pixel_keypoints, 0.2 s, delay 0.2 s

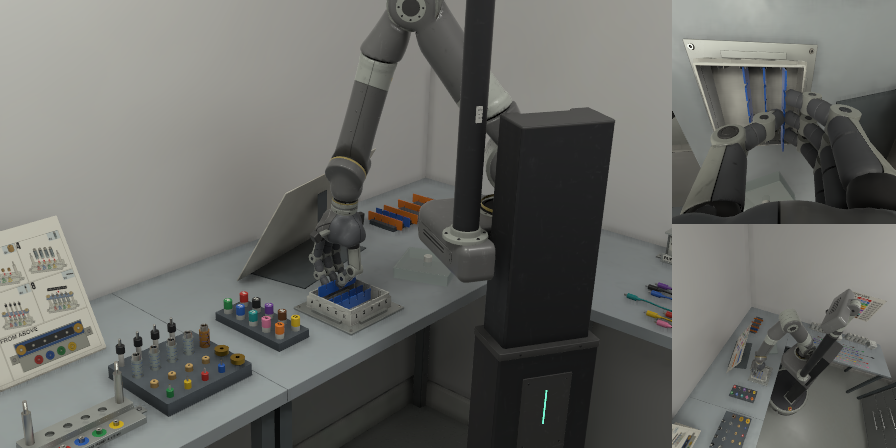R 4 125 2130, -8 89 44, -71 -36 61, 0, tips 0 -11 175, 30 9 177, 0 9 177, -30 10 178. Camera 976, 1 -93 -37

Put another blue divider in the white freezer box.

R505516502t500514493i500492497m500493497r500491496
